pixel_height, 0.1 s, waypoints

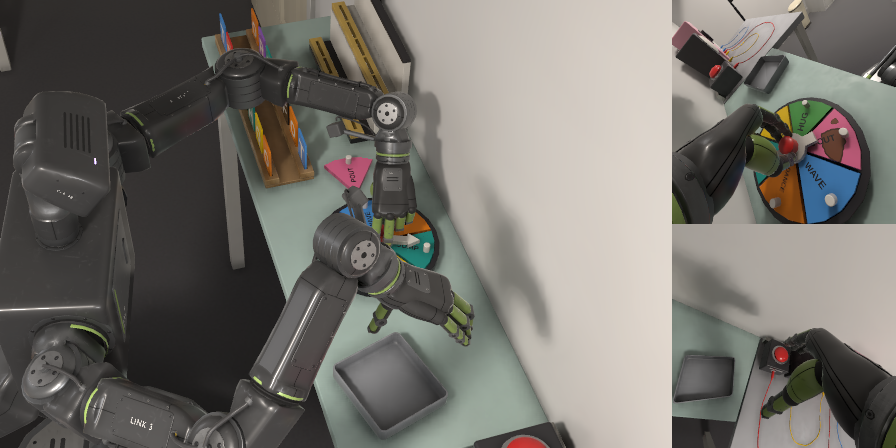R 138 1156 812, 0 100 0, 100 0 7, 96, tips 15 -12 123, 21 106 124, 4 106 125, -13 107 122, -28 104 102. L 113 1424 1207, -1 100 1, -1 -1 100, 21, tips 15 -29 124, 24 -65 125, 5 -65 125, -10 -40 61, -21 -39 56. Camera 1478, 2 76 65, 100 -2 0

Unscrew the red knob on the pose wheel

R416324322500500500500 L379229055500450500485t504468486i498516495m500516493r500500498l501500499
